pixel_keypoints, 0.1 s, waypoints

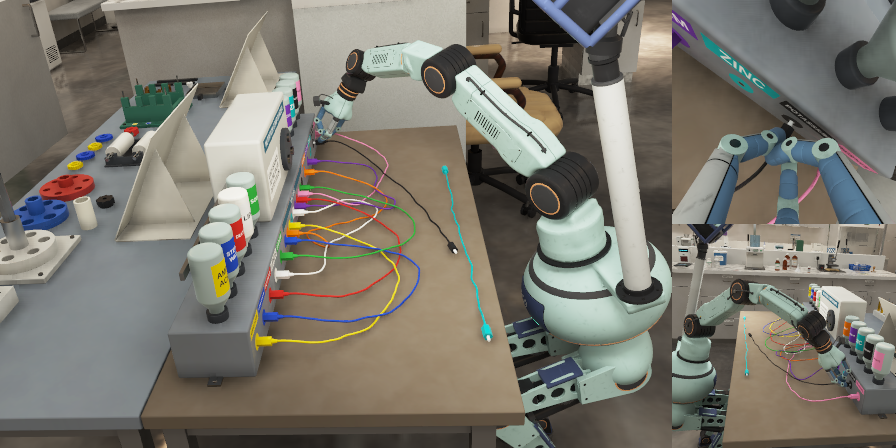R -43 -257 1993, -47 74 48, -6 -57 82, 6, tips 0 -7 145, -11 -6 127, -7 12 149. Base. Camera 767, -9 -88 -47

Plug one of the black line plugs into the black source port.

R503320502484372503483368499t500513492i501500501m510484492 B500500500
